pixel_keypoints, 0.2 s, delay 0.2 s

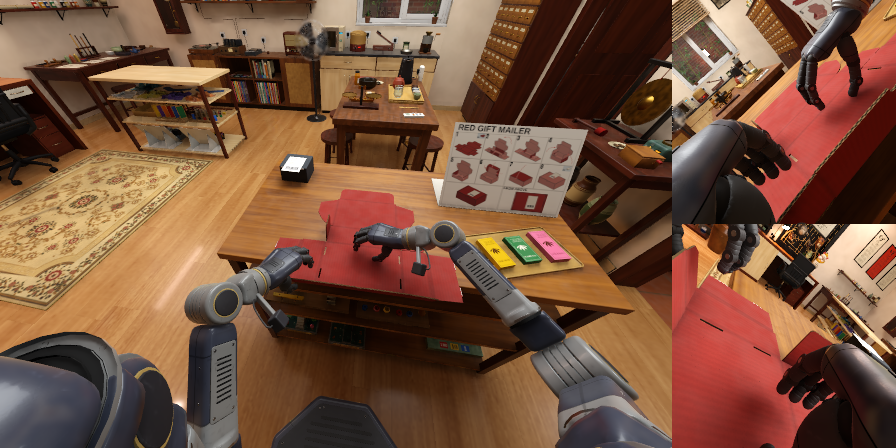R 93 88 681, -33 53 78, -84 -55 2, 48, tips 15 17 123, 21 80 125, 4 80 125, -12 80 122, -27 82 109. L -90 132 581, 21 43 88, -50 82 -28, 50, tips 15 -14 124, 21 -80 125, 4 -80 125, -12 -80 122, -27 -82 109. Base. Camera 1393, 0 -70 -71

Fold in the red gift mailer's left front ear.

R548517512541558509517534510t506480499i500500500m500500500r500501500 L460521561469561553482531548t500500501i500500500m500500500r500500500 B500500500
